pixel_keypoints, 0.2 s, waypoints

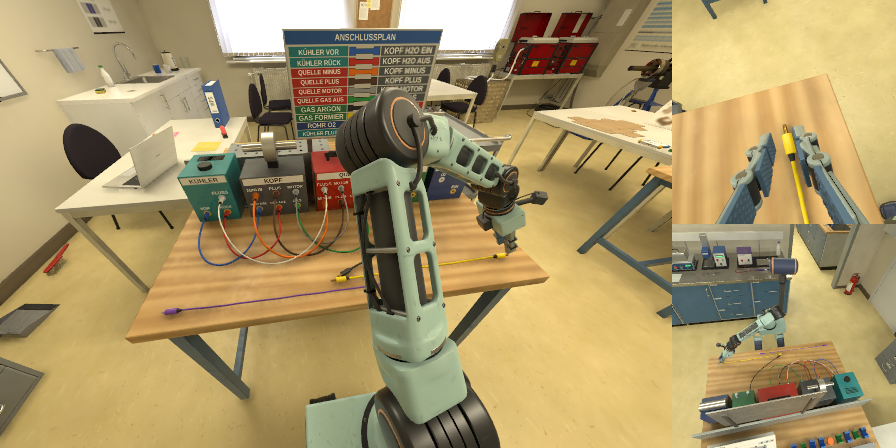R 502 56 663, 56 56 61, 16 66 -74, 25. Base. Head -9 41. Camera 547, 0 -75 -66

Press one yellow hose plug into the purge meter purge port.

R659503525659527521670543522 B500500500 E501500
